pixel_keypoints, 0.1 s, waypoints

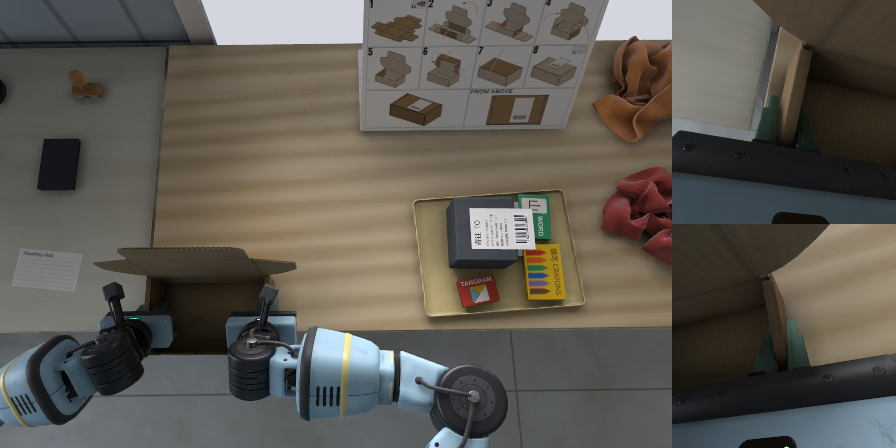R -121 145 986, 0 -31 95, 100 -1 -1, 9. L -332 151 997, -2 -26 97, 100 -1 1, 14. Base. Camera 1023, 0 -27 -96

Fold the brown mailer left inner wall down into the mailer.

R424665501427616501438616501 L297666491328617491309619491 B500500500
